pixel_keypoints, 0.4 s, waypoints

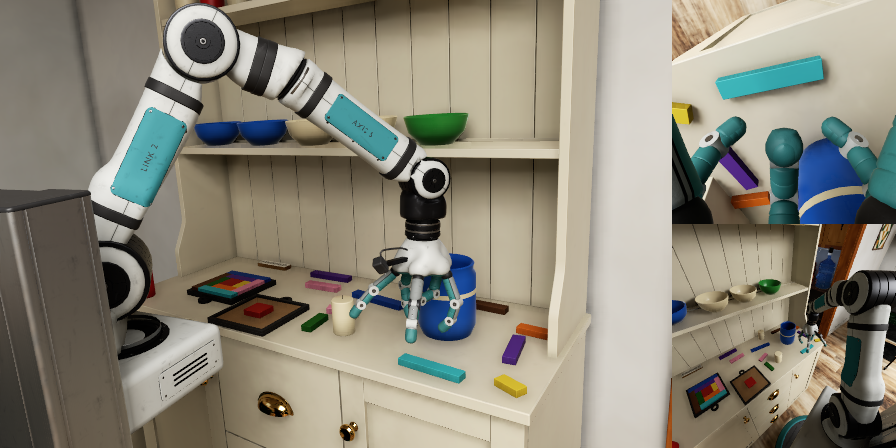R 150 168 961, 1 98 21, 28 -20 94, 105, tips 0 -119 127, 112 -37 129, 24 33 147, 13 -17 93, -39 -13 147. Base. Camera 489, -6 -97 -23

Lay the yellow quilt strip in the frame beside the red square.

R667586412657716412669670416t500500501i501500500m500500500r500500500l500500500 B500500500
